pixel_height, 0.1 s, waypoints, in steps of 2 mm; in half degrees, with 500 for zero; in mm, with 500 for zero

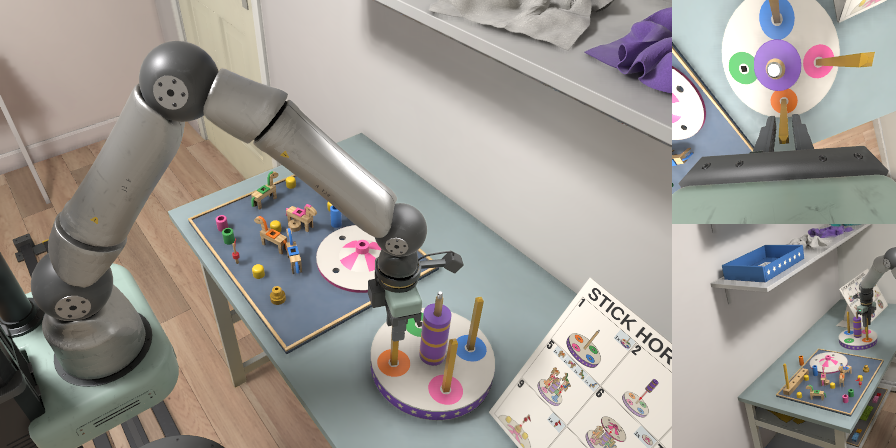R 76 791 621, 1 100 0, 20 0 -98, 23. Camera 1708, -2 67 75, 100 3 0

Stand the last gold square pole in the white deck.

R395318469500500501500
